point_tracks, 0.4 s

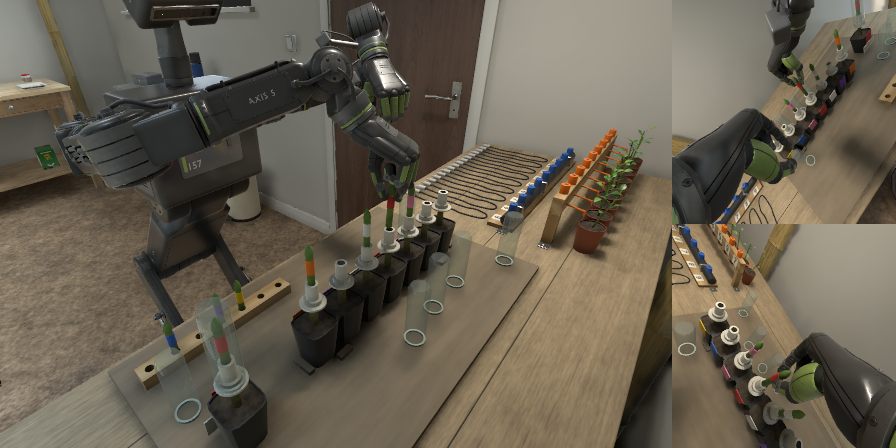R 97 -52 638, 3 86 51, 98 8 -20, 2, tips 15 33 125, 16 57 126, 7 44 67, -10 41 60, -22 41 54. L 93 -201 788, 3 86 51, -39 -46 80, 13, tips 15 -27 124, 15 -67 126, 6 -44 74, -10 -40 66, -21 -39 59. Base. Camera 520, -3 -86 -51
0: (395.2, 123.7, 0.577)
1: (385.1, 192.7, 0.640)
2: (398.2, 193.5, 0.636)
3: (0.015, 0.033, 0.125)
4: (0.016, 0.057, 0.126)
5: (0.007, 0.044, 0.067)
6: (-0.010, 0.041, 0.060)
7: (-0.022, 0.041, 0.054)
10: (380.4, 67.8, 0.727)
11: (374.8, 126.4, 0.801)
12: (382.4, 130.4, 0.774)
13: (0.015, -0.027, 0.124)
14: (0.015, -0.067, 0.126)
15: (0.006, -0.044, 0.074)
16: (-0.010, -0.040, 0.066)
17: (-0.021, -0.039, 0.059)
base: (0.000, 0.000, 0.000)

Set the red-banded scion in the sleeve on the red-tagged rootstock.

0: (394.2, 124.2, 0.575)
1: (384.9, 193.3, 0.639)
2: (396.6, 194.1, 0.635)
3: (0.016, 0.040, 0.123)
4: (0.017, 0.050, 0.124)
7: (-0.021, 0.040, 0.054)
10: (379.6, 68.0, 0.726)
11: (374.1, 126.6, 0.801)
12: (381.6, 130.6, 0.774)
14: (0.015, -0.066, 0.125)
16: (-0.010, -0.040, 0.065)
